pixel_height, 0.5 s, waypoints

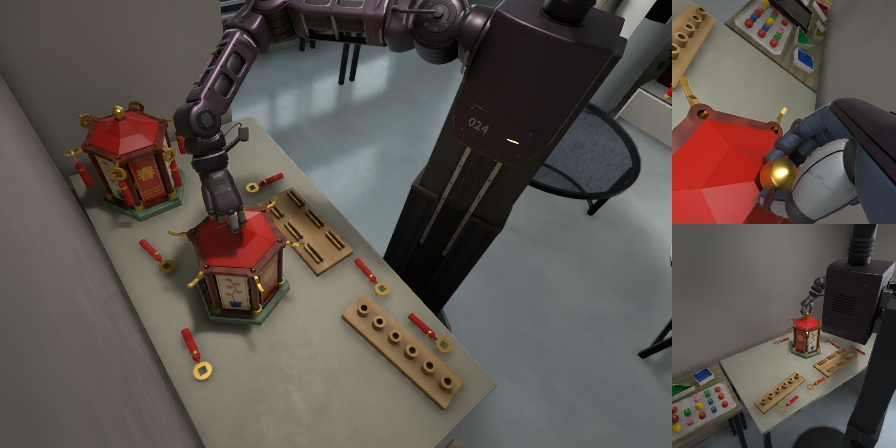R -126 636 486, 2 100 3, 46 1 -89, 17, tips 12 23 104, 20 52 105, 5 53 103, -9 36 47, -18 35 43. Base. Camera 910, 10 78 61, 99 -12 0

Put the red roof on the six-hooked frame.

R231220272500500500485t503526490i498488496m500491497r500500500l500500500
